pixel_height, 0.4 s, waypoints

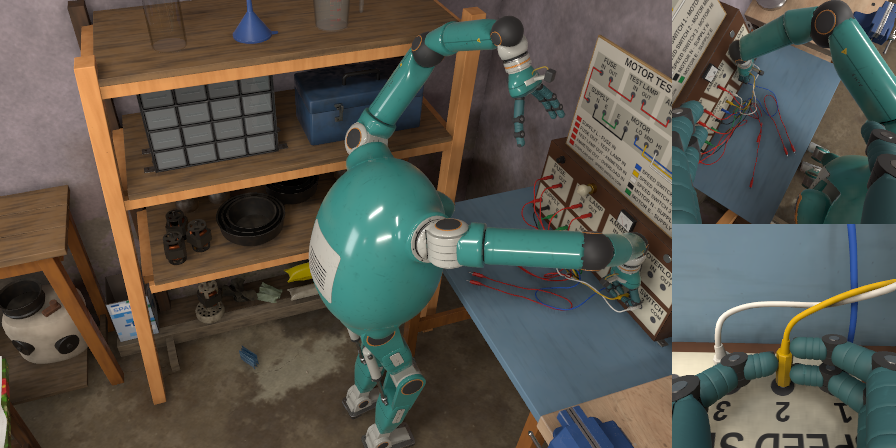R 839 1297 1148, 19 98 6, -37 1 93, 8, tips 0 -13 128, 12 12 130, -12 12 130. L 483 738 1198, 42 85 -32, -73 11 -67, 126, tips 0 75 145, 12 -74 147, -12 -74 147. Base. Camera 1350, 0 66 75, 100 0 0

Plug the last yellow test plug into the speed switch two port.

R620297052500500500516t500491501i500506500m500510501 L538125612
